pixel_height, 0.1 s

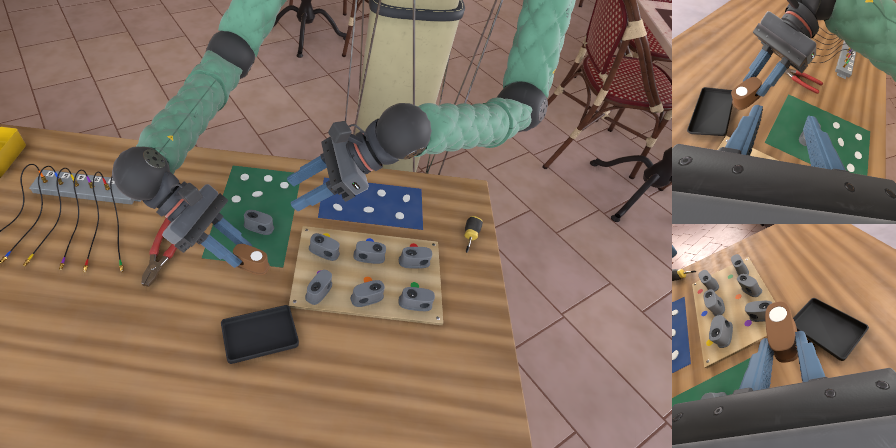R -123 680 486, 75 59 -30, -38 1 -92, 27. L -23 591 559, -80 58 -14, -17 0 99, 50. Camera 801, 6 77 64, 100 -7 0

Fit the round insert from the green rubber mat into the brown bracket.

R239275114500484501491 L306185221500500500500
